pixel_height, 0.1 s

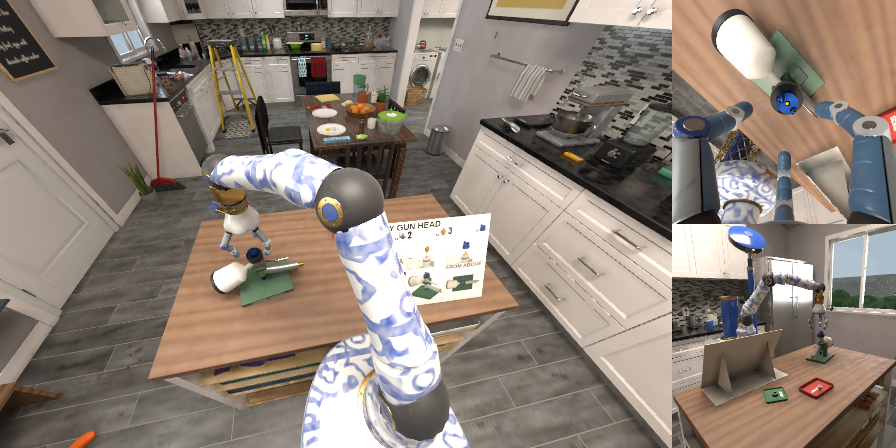R -246 514 422, 1 100 0, 82 -1 58, 80, tips 0 -48 146, 41 24 146, -41 24 146. Base. Head -10 45. Camera 746, 0 71 71, 100 0 0

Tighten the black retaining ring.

R255244259500500500501t500499500i501500500m500500500 B500500500
